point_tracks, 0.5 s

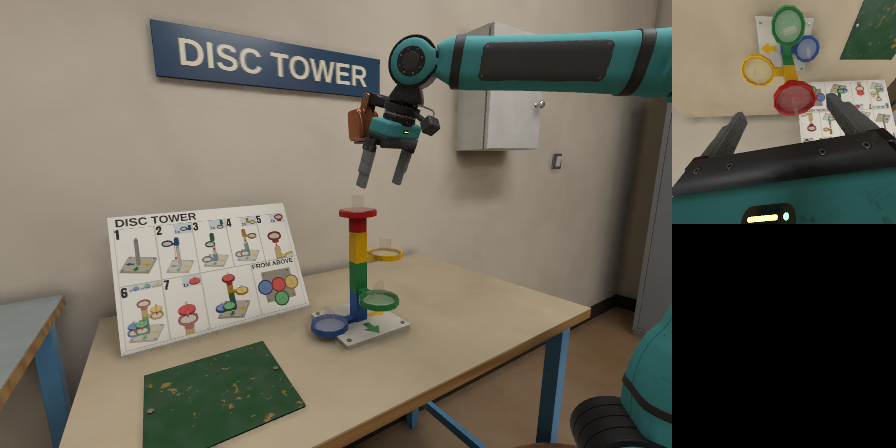R 95 -93 673, -22 89 41, -71 14 -69, 110. Camera 369, -2 -98 -18
0: (397.1, 120.9, 0.624)
1: (397.8, 177.6, 0.718)
2: (359.8, 180.4, 0.628)

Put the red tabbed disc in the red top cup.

0: (416.8, 108.9, 0.608)
1: (415.0, 168.5, 0.702)
2: (378.4, 170.0, 0.612)
